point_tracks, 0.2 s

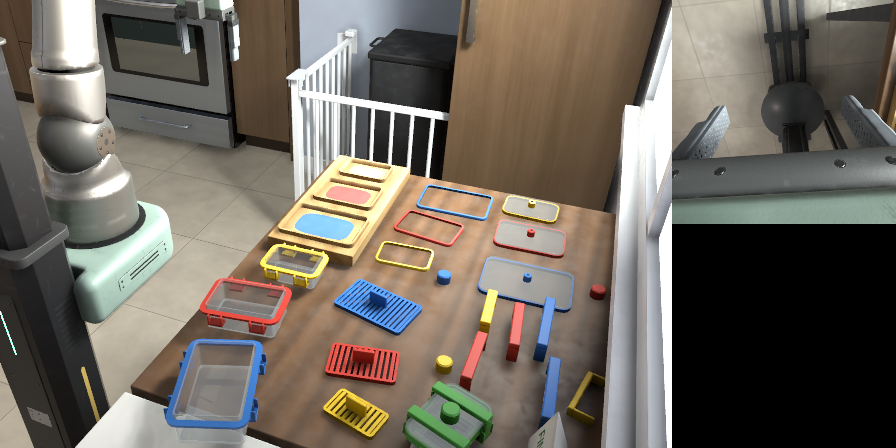R -268 -367 1338, -1 84 55, 92 21 -32, 110. Base. Camera 686, 1 -84 -55
0: (202.3, -8.8, 1.272)
1: (182.5, 46.1, 1.359)
2: (235.2, 53.9, 1.317)
base: (0.000, 0.000, 0.000)

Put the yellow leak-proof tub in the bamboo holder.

0: (202.5, -8.7, 1.273)
1: (182.7, 46.2, 1.359)
2: (235.4, 54.0, 1.318)
base: (0.009, 0.000, -0.049)
